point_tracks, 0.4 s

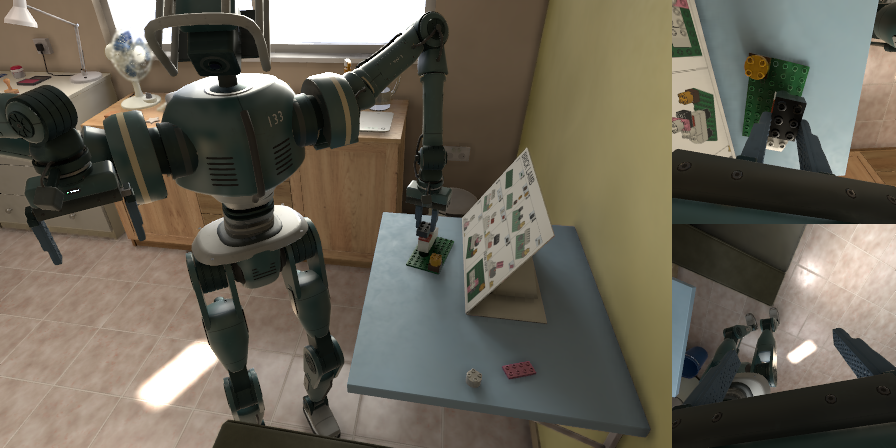R -366 30 703, 4 81 58, -90 29 -33, 110. L 251 2 1270, 4 81 58, -89 -24 40, 30. Base. Camera 862, -4 -81 -58
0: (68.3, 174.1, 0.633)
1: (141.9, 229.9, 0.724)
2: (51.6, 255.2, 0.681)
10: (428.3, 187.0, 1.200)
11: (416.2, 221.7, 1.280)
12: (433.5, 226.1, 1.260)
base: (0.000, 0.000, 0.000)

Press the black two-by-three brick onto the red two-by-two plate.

0: (68.4, 174.1, 0.633)
1: (142.0, 229.9, 0.724)
2: (51.7, 255.2, 0.681)
10: (428.5, 188.4, 1.205)
11: (422.0, 224.4, 1.278)
12: (428.9, 226.1, 1.270)
